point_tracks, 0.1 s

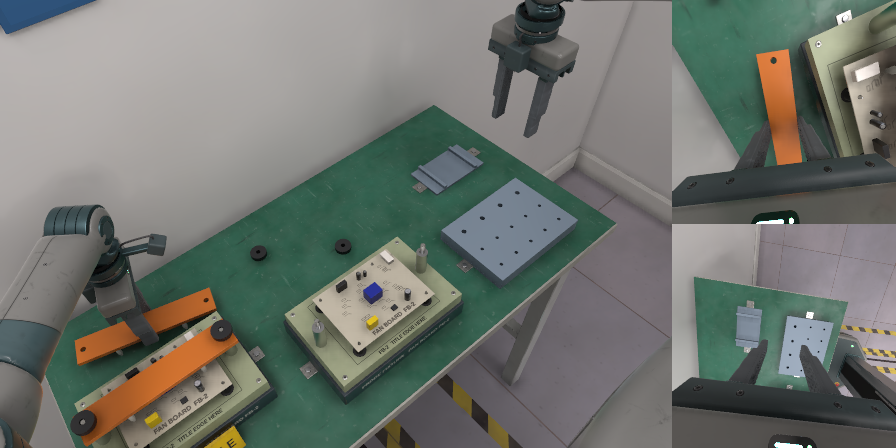R 315 -185 922, 7 64 77, 61 58 -54, 60. L -329 174 908, 7 63 77, 40 69 -60, 47. Base. Camera 819, -7 -63 -77
0: (528.0, 58.4, 0.830)
1: (496.1, 107.7, 0.944)
2: (532.3, 129.1, 0.901)
10: (118.5, 285.8, 0.816)
11: (149.1, 339.1, 0.888)
12: (141.9, 307.9, 0.929)
base: (0.000, 0.000, 0.000)

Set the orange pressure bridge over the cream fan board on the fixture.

0: (528.0, 58.4, 0.830)
1: (496.0, 107.7, 0.944)
2: (532.2, 129.1, 0.901)
10: (112.2, 277.9, 0.797)
11: (144.0, 330.3, 0.872)
12: (137.9, 303.4, 0.907)
